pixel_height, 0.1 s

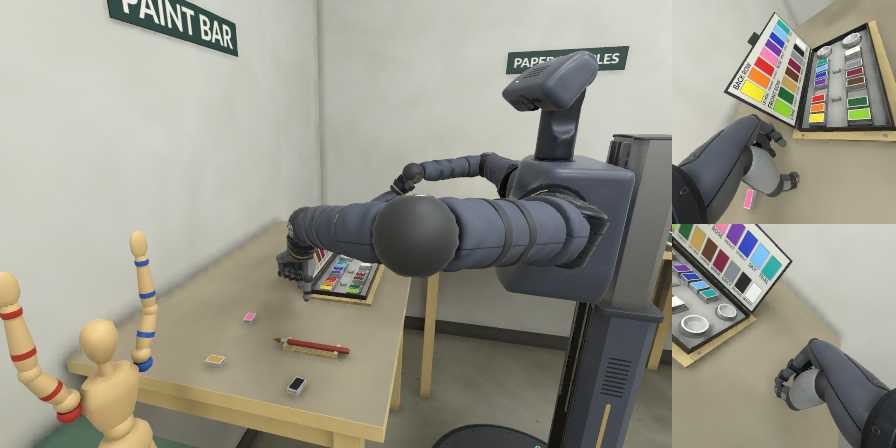R 145 367 1201, -5 100 0, -99 -5 9, 0, tips 14 38 123, 19 48 125, 6 44 68, -10 41 61, -21 40 55. L -81 382 756, -1 100 5, 34 5 -94, 27, tips 15 -18 124, 15 -76 126, 6 -44 74, -10 -40 66, -21 -39 59. Camera 433, 0 28 96, 100 1 0

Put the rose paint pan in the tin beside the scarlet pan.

R377226067t501504500i500502500m500500500r500500500l500500500 L286293050500520500501t500501500i500500500m500500500r500500499l500500500
